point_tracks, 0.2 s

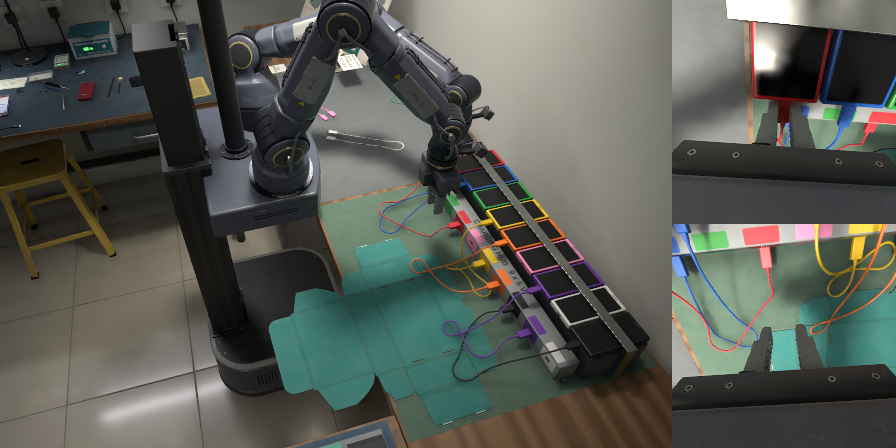R 232 -47 1246, 2 70 71, 28 68 -68, 26. L 301 -154 1418, 1 70 71, 28 68 -67, 12. Base. Camera 998, -2 -70 -71
0: (440.4, 162.9, 1.161)
1: (430.1, 196.8, 1.262)
2: (438.1, 209.5, 1.231)
10: (455.0, 127.8, 1.332)
11: (450.7, 168.8, 1.407)
12: (445.7, 161.5, 1.429)
base: (0.000, 0.000, 0.000)

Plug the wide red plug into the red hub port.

0: (441.2, 163.1, 1.162)
1: (430.8, 196.9, 1.263)
2: (438.8, 209.6, 1.232)
10: (452.5, 128.7, 1.333)
11: (448.7, 168.1, 1.412)
12: (445.5, 163.5, 1.425)
base: (0.001, 0.000, 0.001)
